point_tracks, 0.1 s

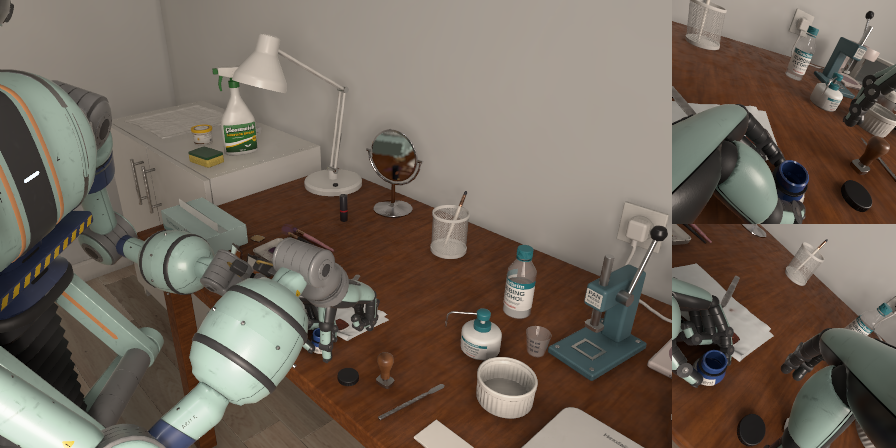R 17 183 908, 3 90 44, 62 -37 70, 85, tips 15 -1 124, 23 99 126, 6 100 125, -10 40 66. L -26 208 1013, 49 81 -33, -81 28 -51, 19, tips 15 -22 124, 16 -69 125, 6 -45 63, -10 -43 56. Camera 1412, -3 -89 -46
0: (343.3, 272.7, 0.856)
1: (324.7, 354.2, 0.872)
2: (364.3, 321.0, 0.945)
3: (0.015, -0.001, 0.124)
4: (0.023, 0.099, 0.126)
5: (0.006, 0.100, 0.125)
6: (-0.010, 0.040, 0.066)
10: (289.6, 282.5, 1.053)
11: (311.2, 343.4, 1.003)
12: (329.4, 334.9, 1.023)
13: (0.015, -0.022, 0.124)
14: (0.016, -0.069, 0.125)
15: (0.006, -0.045, 0.063)
16: (-0.010, -0.043, 0.056)

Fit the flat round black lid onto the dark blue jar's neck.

0: (344.0, 273.8, 0.856)
1: (333.6, 354.0, 0.874)
2: (356.6, 323.0, 0.944)
3: (0.015, 0.010, 0.124)
4: (0.023, 0.089, 0.126)
5: (0.006, 0.089, 0.125)
10: (289.7, 282.9, 1.053)
11: (314.8, 342.1, 1.007)
12: (326.0, 336.9, 1.019)
13: (0.016, -0.034, 0.122)
14: (0.016, -0.058, 0.123)
15: (0.006, -0.045, 0.064)
